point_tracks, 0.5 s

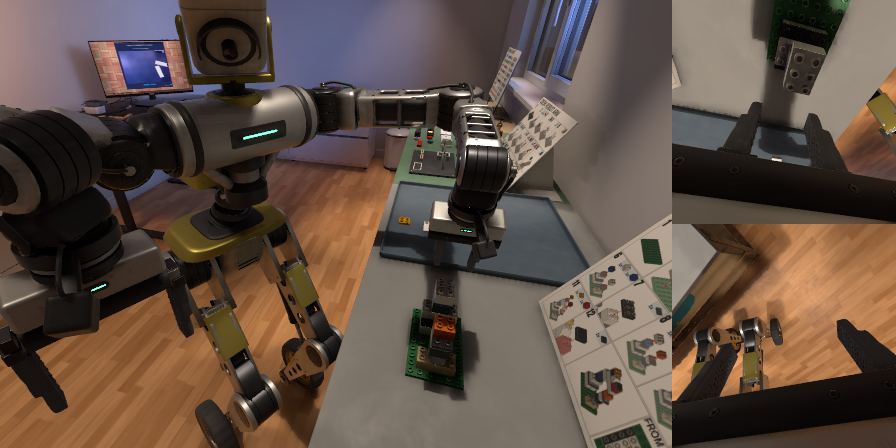R -214 135 345, -1 86 52, -70 36 -61, 110. L 217 67 619, 7 69 72, -96 -15 23, 48. Base. Camera 520, 1 -86 -51
0: (81.0, 261.3, 0.283)
1: (187.4, 320.9, 0.385)
2: (47.7, 398.4, 0.305)
10: (467.4, 212.8, 0.532)
11: (434.3, 256.5, 0.626)
12: (472.7, 262.9, 0.611)
base: (0.000, 0.000, 0.000)

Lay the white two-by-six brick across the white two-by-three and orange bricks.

0: (81.1, 261.3, 0.283)
1: (187.5, 321.0, 0.385)
2: (47.7, 398.4, 0.305)
10: (482.3, 192.2, 0.632)
11: (451.4, 235.9, 0.719)
12: (485.1, 240.8, 0.704)
